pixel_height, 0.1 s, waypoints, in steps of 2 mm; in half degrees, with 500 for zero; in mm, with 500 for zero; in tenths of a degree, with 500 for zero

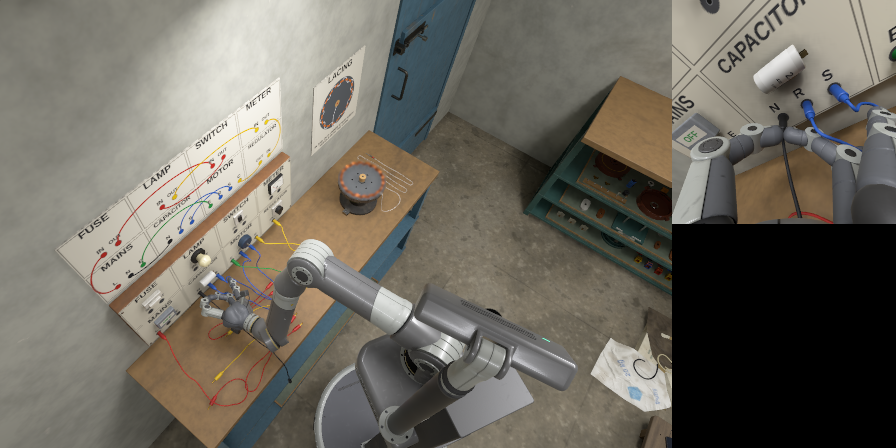R -332 1440 586, -86 14 50, 47 62 63, 0, tips 0 -13 158, 30 112 167, 0 9 161, -30 112 167. Base. Camera 2381, 6 85 53, 100 -7 0

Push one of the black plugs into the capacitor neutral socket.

R204294470500501500500t500517489i500494504m500473482r500495503 B500500500
